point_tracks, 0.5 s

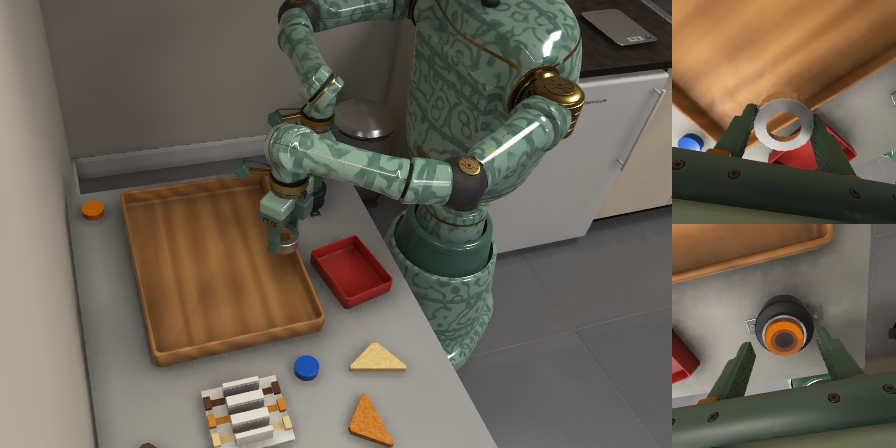R -54 -115 1467, -12 71 69, -36 -68 63, 66. L -98 22 1273, -12 71 70, 47 -58 67, 58. Base. Camera 1891, 12 -71 -70
0: (315.3, 124.0, 1.383)
1: (316.6, 182.5, 1.439)
2: (302.9, 156.8, 1.494)
10: (287.1, 187.0, 1.190)
11: (292.9, 223.1, 1.299)
12: (271.0, 247.6, 1.247)
base: (0.000, 0.000, 0.000)

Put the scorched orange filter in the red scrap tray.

0: (315.3, 130.1, 1.395)
1: (316.4, 187.9, 1.451)
2: (302.9, 162.2, 1.506)
10: (287.0, 187.0, 1.190)
11: (289.7, 226.5, 1.292)
12: (274.3, 243.9, 1.255)
